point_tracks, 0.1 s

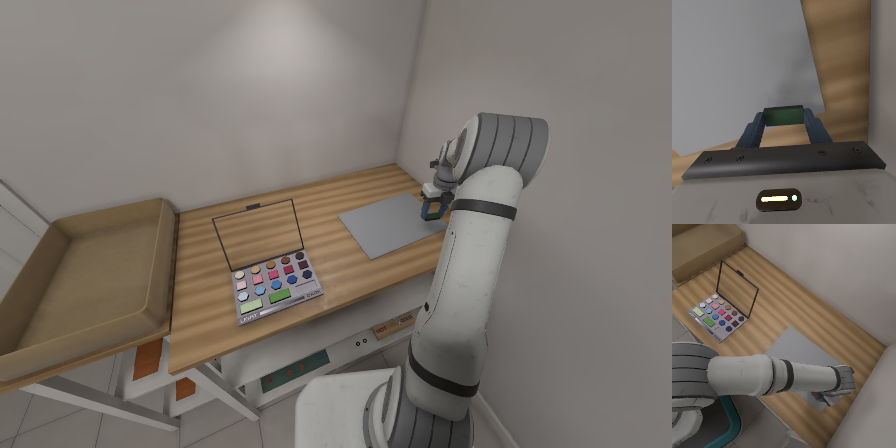R 335 -35 831, 0 72 69, 98 -13 14, 55. Base. Camera 1408, 0 -73 -69
0: (442.2, 184.3, 0.747)
1: (421.3, 214.4, 0.825)
2: (441.3, 211.7, 0.836)
base: (0.000, 0.000, 0.000)

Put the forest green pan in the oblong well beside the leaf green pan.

0: (430.6, 187.0, 0.720)
1: (410.8, 217.9, 0.798)
2: (430.1, 215.0, 0.808)
